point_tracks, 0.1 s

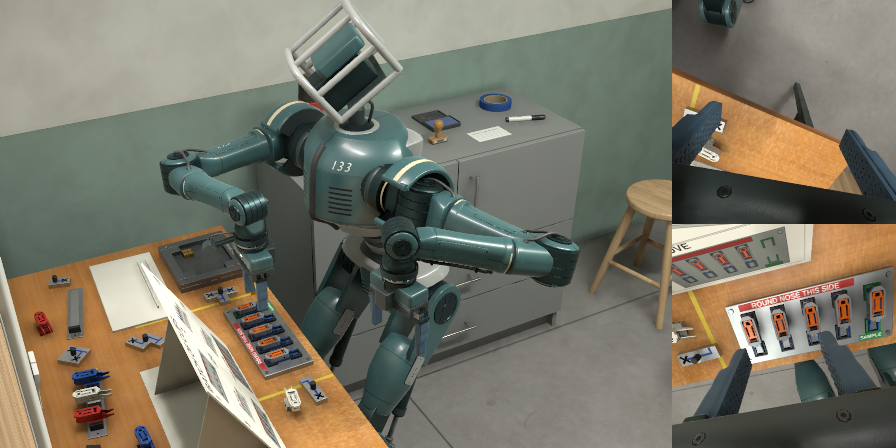R -167 149 1724, 2 87 50, -44 -44 79, 64. L 117 205 1562, 2 86 50, 62 38 -68, 110. Base. Camera 1942, -2 -86 -50
0: (250.8, 245.3, 1.664)
1: (262.4, 304.8, 1.691)
2: (247.9, 284.4, 1.757)
10: (397.9, 278.6, 1.502)
11: (420.8, 347.9, 1.518)
12: (374.4, 315.6, 1.606)
base: (0.000, 0.000, 0.000)

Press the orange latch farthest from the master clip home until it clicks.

0: (247.6, 240.4, 1.667)
1: (262.5, 304.2, 1.681)
2: (242.0, 275.3, 1.774)
10: (398.0, 278.8, 1.502)
11: (420.9, 348.1, 1.518)
12: (374.5, 315.8, 1.606)
